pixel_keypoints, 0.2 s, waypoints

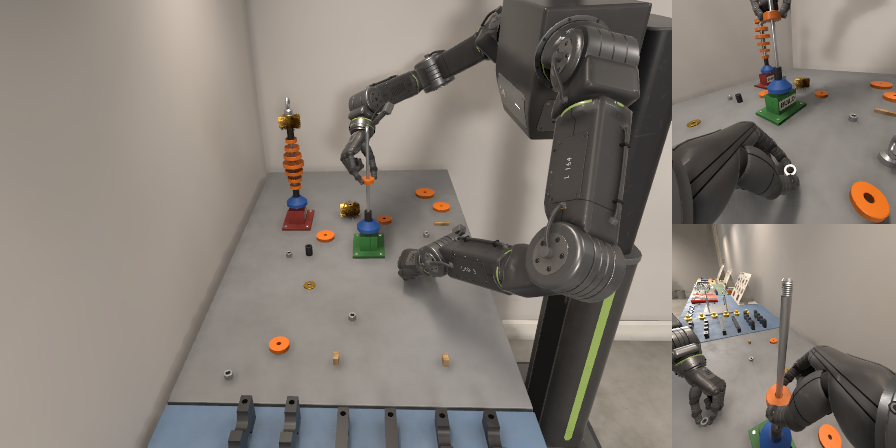R 74 -111 1139, 39 92 -1, -80 33 -51, 15, tips 13 20 104, 13 58 106, 6 37 55, -9 35 49, -18 34 44. L 197 107 1113, 35 46 81, 83 24 -50, 4, tips 13 -27 105, 13 -52 106, 6 -36 62, -8 -33 55, -17 -33 50. Base. Camera 663, -4 -87 -49

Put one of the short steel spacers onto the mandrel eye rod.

R511395525533460522527464529t501513497i501488497m500501499r500501499l500501499 L571535500587568502579566499t501489496i502511496m500500497r500500497l500500498 B500500500
